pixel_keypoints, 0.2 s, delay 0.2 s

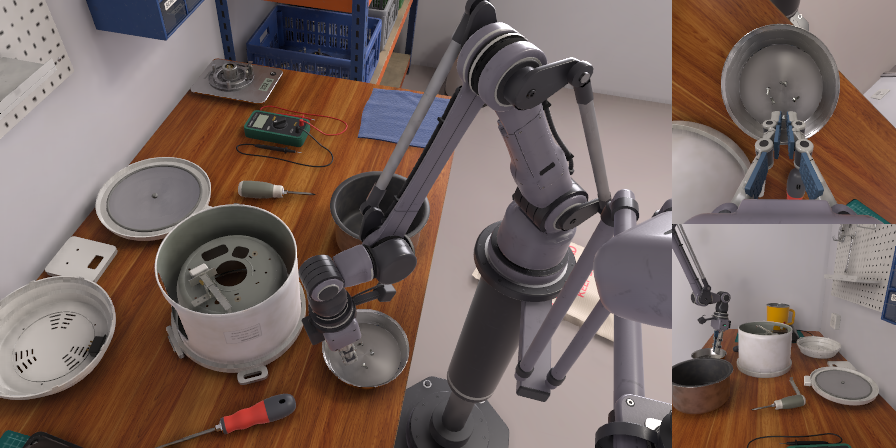R 18 215 894, 16 60 78, 39 69 -61, 6. Camera 868, 0 -66 -75

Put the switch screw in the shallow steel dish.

R494651514504687514511709511
